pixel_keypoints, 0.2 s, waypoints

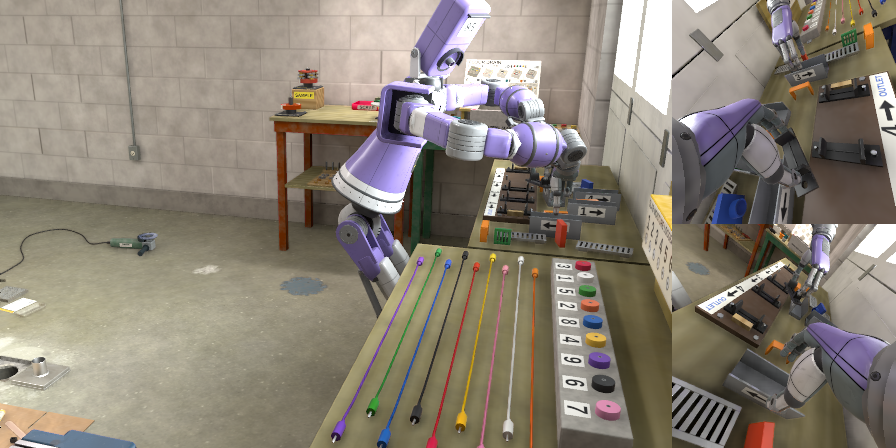R 630 -51 1863, 0 95 32, 32 -30 90, 68, tips 15 5 124, 24 89 126, 6 88 125, -10 40 66. L 673 -165 2144, 0 95 30, -32 -29 90, 64, tips 15 -7 124, 24 -86 125, 6 -86 125, -10 -42 57. Base. Camera 1499, 0 -95 -31

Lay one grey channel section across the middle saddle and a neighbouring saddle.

R722411500717478498718465502t500500500i500500500m500500500r500500500 L701366522690416518706422527t501479498i499511499m500510499r500500500 B500500500
